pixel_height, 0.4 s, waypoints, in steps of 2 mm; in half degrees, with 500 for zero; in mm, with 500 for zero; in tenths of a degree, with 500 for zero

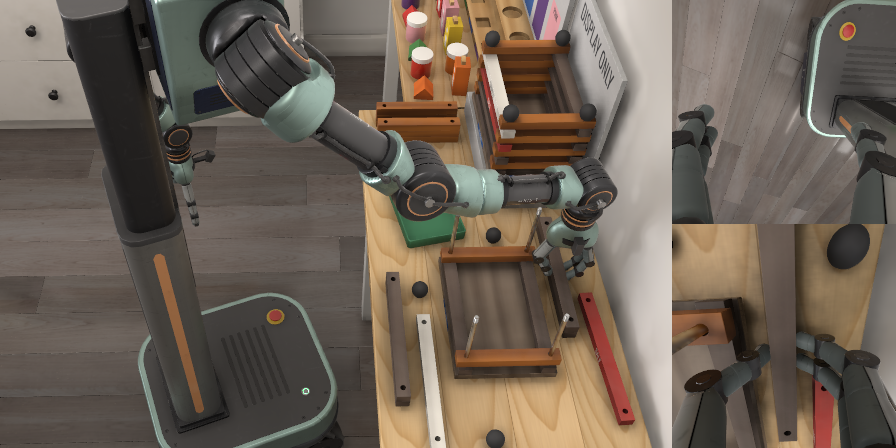R 431 1208 894, 0 100 0, 100 0 3, 19, tips 0 -19 145, 12 17 146, -12 17 146. L -352 1447 1280, 0 100 0, 36 0 -93, 126, tips 0 75 145, 12 -74 147, -12 -74 147. Base. Camera 2044, 1 77 64, 100 -1 0

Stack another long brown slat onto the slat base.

R559265423500500500483t500530485i500478490m500476490 L186197299500500500500 B500500500
